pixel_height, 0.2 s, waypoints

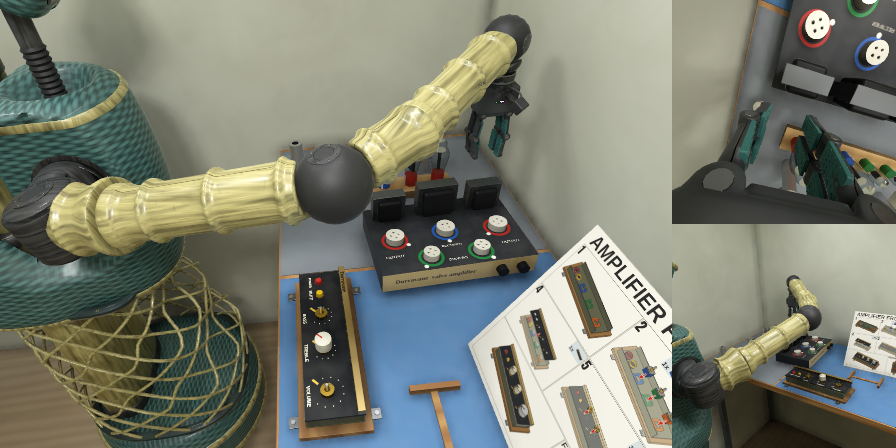R 307 513 859, -1 100 0, -99 -1 -13, 43. Base. Camera 685, -3 64 76, 100 5 0

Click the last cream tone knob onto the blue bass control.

R491149146500493499500 B500500500
